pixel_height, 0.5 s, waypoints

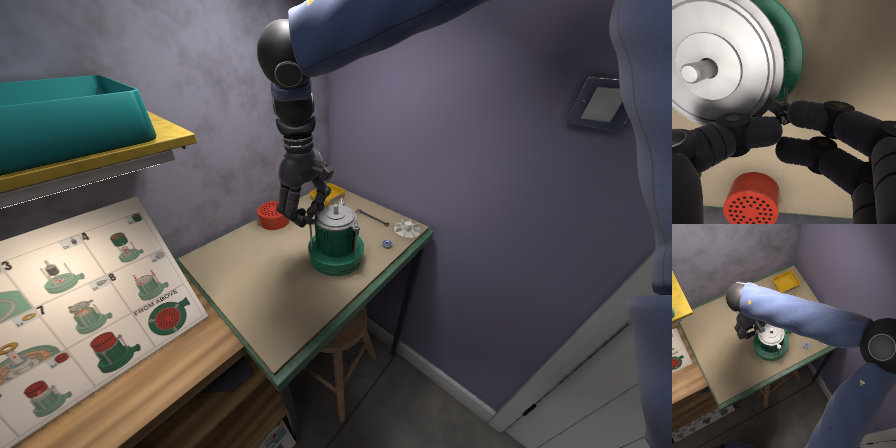R -71 373 532, 3 100 1, -66 3 -75, 0, tips 0 -13 159, 15 12 161, -15 4 157. Base. Head -8 36. Camera 534, 0 59 80, 100 0 0

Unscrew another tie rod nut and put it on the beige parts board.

R305218162497385500500t500507496i500492496m500501500 B500500500 E500500
